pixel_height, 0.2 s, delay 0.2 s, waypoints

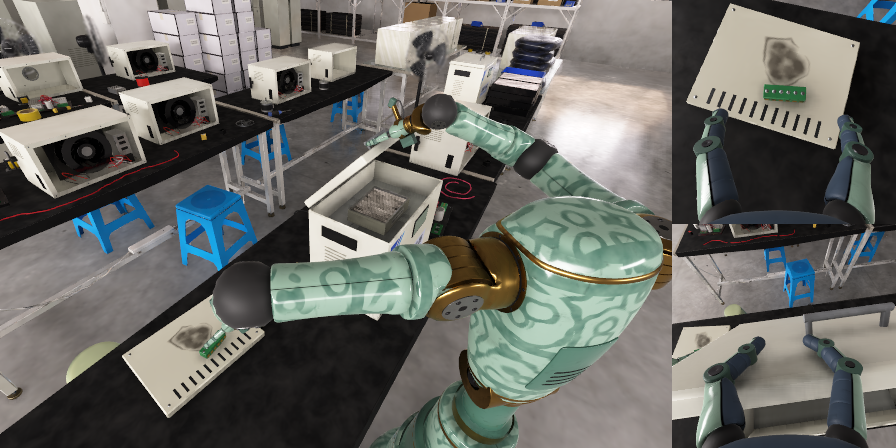R 100 315 739, -63 58 51, 63 0 78, 30, tips 0 -21 97, 0 20 97. L -249 670 466, -56 79 26, 42 1 91, 83, tips 0 50 96, 0 -50 97. Camera 803, 2 61 79, 100 -3 0

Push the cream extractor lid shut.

R383155458498500498501t500499499i500500500 L221328133501500500500t500500500i500500500
